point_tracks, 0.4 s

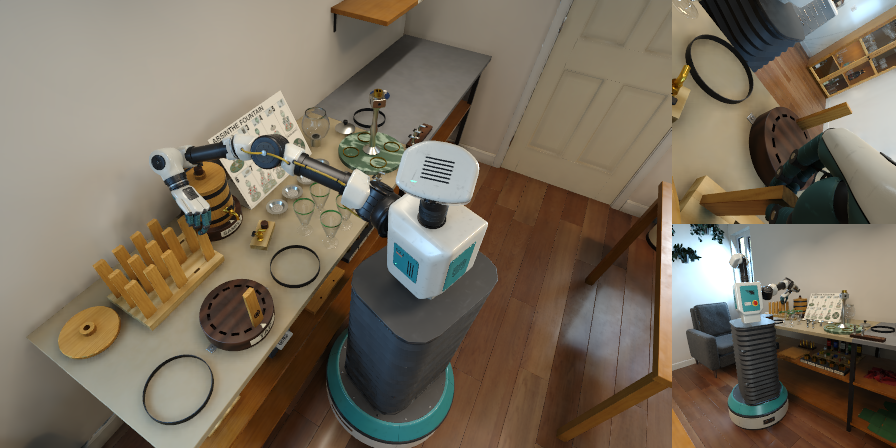R -422 13 1179, -12 85 51, 86 35 -38, 9, tips 15 34 125, 22 58 126, 5 59 125, -10 40 66, -22 39 60. Base. Camera 1857, 3 -67 -74
0: (196.3, 192.7, 1.118)
1: (195.4, 225.6, 1.184)
2: (202.2, 228.9, 1.173)
3: (0.015, 0.034, 0.125)
4: (0.022, 0.058, 0.126)
5: (0.005, 0.059, 0.125)
6: (-0.010, 0.040, 0.066)
7: (-0.022, 0.039, 0.060)
base: (0.000, 0.000, 0.000)

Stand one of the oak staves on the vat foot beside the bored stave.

0: (193.3, 181.6, 1.081)
1: (193.8, 216.9, 1.145)
2: (198.6, 219.1, 1.138)
3: (0.015, 0.045, 0.122)
4: (0.021, 0.052, 0.124)
5: (0.004, 0.055, 0.124)
7: (-0.022, 0.039, 0.059)
